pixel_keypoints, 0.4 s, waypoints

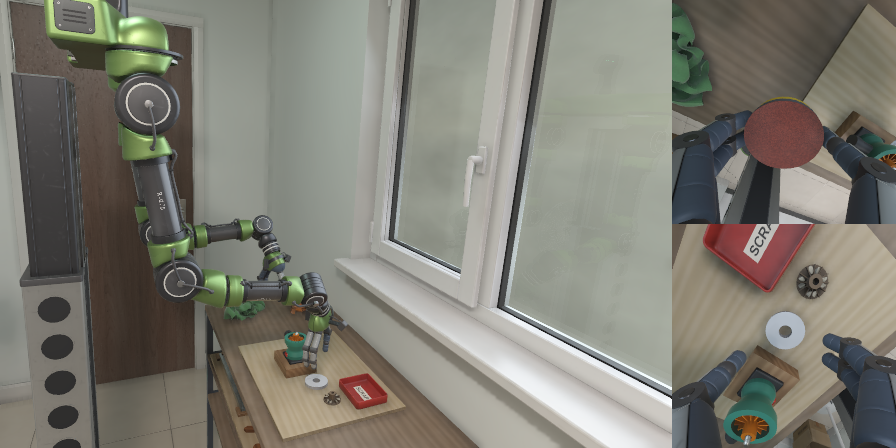R -52 383 1263, -7 97 22, -39 17 -90, 84, tips 0 -51 146, 12 50 147, -12 50 147. L -224 245 1531, -6 97 22, 77 19 -62, 67, tips 0 43 145, 12 -41 147, -12 -41 146. Base. Camera 1526, 6 -97 -22

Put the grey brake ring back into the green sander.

R483654505492698503468721506t500500500i500500500m500500500 L438553500444606503429597497t500481497i500513498m500514498 B500500500
